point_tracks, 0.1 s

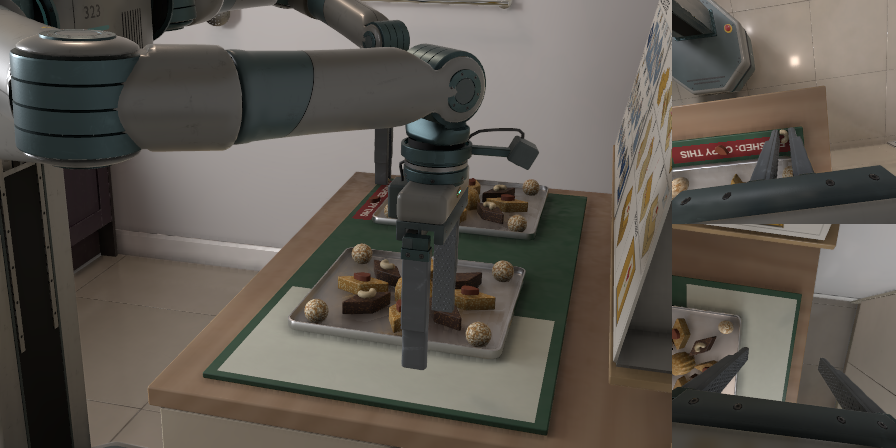R 100 109 947, 0 94 34, -31 32 -89, 128. L 91 -92 1719, 0 94 34, 27 -33 90, 17. Base. Camera 518, 0 -94 -34
0: (432.8, 218.7, 0.906)
1: (443.1, 297.7, 1.013)
2: (412.5, 357.2, 0.881)
10: (383.5, 113.9, 1.678)
11: (384.3, 172.5, 1.736)
12: (379.9, 177.9, 1.702)
base: (0.000, 0.000, 0.000)

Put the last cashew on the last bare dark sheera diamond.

0: (432.5, 218.4, 0.906)
1: (442.9, 297.4, 1.013)
2: (412.2, 356.9, 0.881)
10: (386.3, 104.8, 1.652)
11: (386.6, 164.7, 1.708)
12: (383.0, 169.7, 1.677)
